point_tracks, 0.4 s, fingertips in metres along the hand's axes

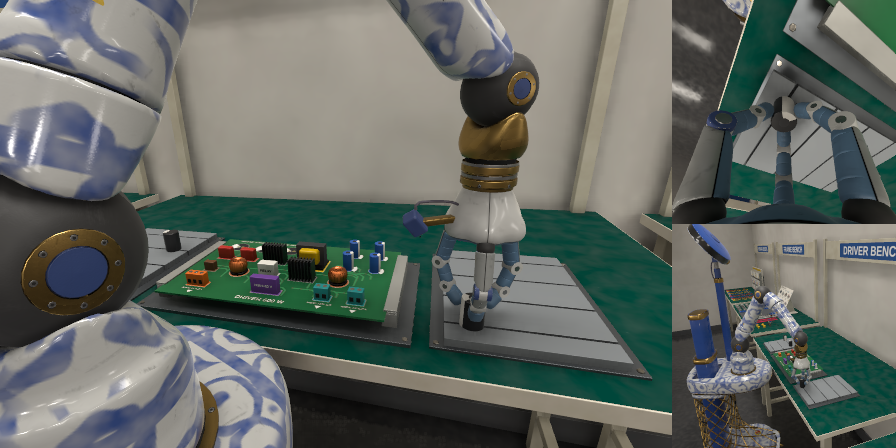R 177 97 448, 3 94 33, 26 -33 91, 27, tips 0 -22 147, 19 11 147, -19 10 147. Base. Camera 299, -4 -94 -33
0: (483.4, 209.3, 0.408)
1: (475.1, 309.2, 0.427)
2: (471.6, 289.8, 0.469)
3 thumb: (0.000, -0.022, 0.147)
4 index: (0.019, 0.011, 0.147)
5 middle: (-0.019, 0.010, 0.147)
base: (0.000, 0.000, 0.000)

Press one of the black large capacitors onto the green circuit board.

0: (483.3, 200.4, 0.405)
1: (474.3, 297.4, 0.432)
2: (472.1, 285.8, 0.458)
3 thumb: (0.000, -0.008, 0.141)
4 index: (0.001, 0.001, 0.138)
5 middle: (-0.004, 0.002, 0.139)
